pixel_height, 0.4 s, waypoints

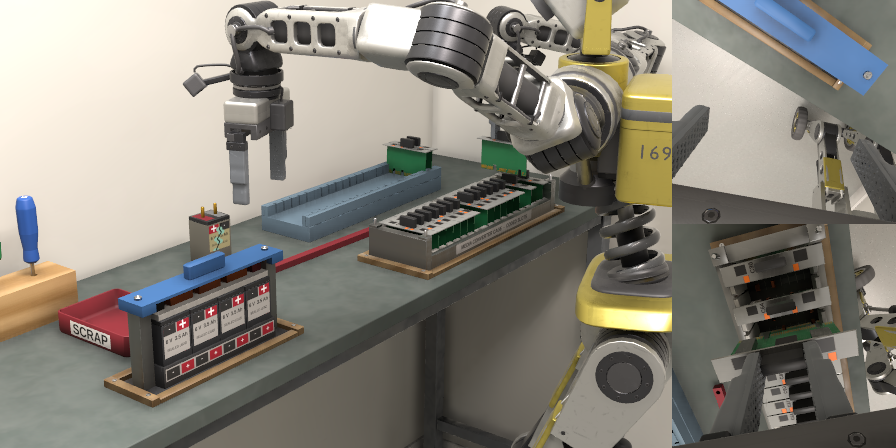R 317 516 2080, 3 100 4, 77 0 -63, 31. L -106 423 1441, 0 100 0, 35 0 94, 110. Base. Camera 687, 0 32 95, 100 1 0

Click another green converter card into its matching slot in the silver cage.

R504152133500499501490 L259182265
